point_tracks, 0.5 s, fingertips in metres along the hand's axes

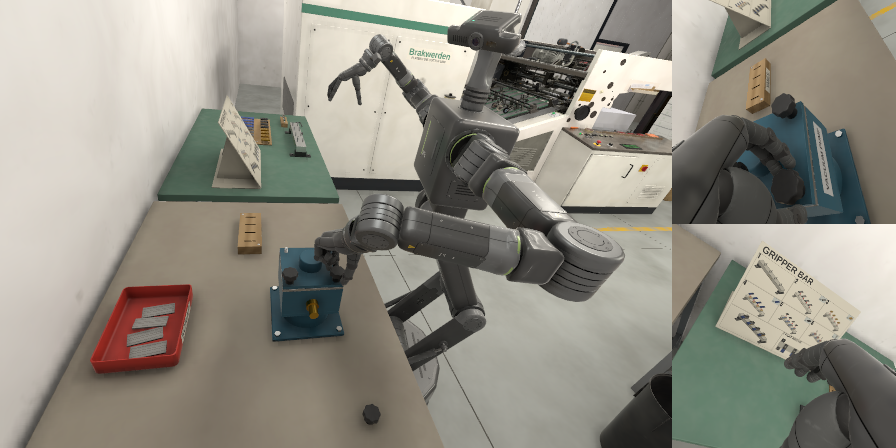R 36 -488 1267, -13 83 54, -99 -12 -5, 96, tips 15 -12 123, 21 106 124, 4 106 125, -13 107 122, -28 104 102. L 5 103 697, -13 83 54, 50 52 -69, 35, tips 15 -22 125, 24 -71 125, 6 -72 125, -10 -40 64, -22 -40 58. Base. Camera 641, 13 -83 -54
0: (348.8, 65.6, 1.202)
1: (358.7, 101.1, 1.270)
2: (329.5, 97.0, 1.264)
3 thumb: (0.015, -0.012, 0.123)
4 index: (0.021, 0.106, 0.124)
5 middle: (0.004, 0.106, 0.125)
6 ring: (-0.013, 0.107, 0.122)
7 little: (-0.028, 0.104, 0.102)
10: (345.6, 224.4, 0.632)
11: (344.0, 278.6, 0.678)
12: (331.3, 262.9, 0.716)
13 thumb: (0.015, -0.022, 0.125)
14 index: (0.024, -0.071, 0.125)
15 middle: (0.006, -0.072, 0.125)
16 ring: (-0.010, -0.040, 0.064)
17 little: (-0.022, -0.040, 0.058)
base: (0.000, 0.000, 0.000)

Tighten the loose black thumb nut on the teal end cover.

0: (348.8, 65.6, 1.203)
1: (358.7, 101.0, 1.271)
2: (329.6, 96.9, 1.264)
10: (346.0, 223.9, 0.632)
11: (343.5, 272.9, 0.691)
12: (331.2, 266.5, 0.703)
13 thumb: (0.016, -0.036, 0.123)
14 index: (0.023, -0.063, 0.125)
15 middle: (0.007, -0.064, 0.124)
16 ring: (-0.010, -0.040, 0.065)
17 little: (-0.021, -0.039, 0.059)
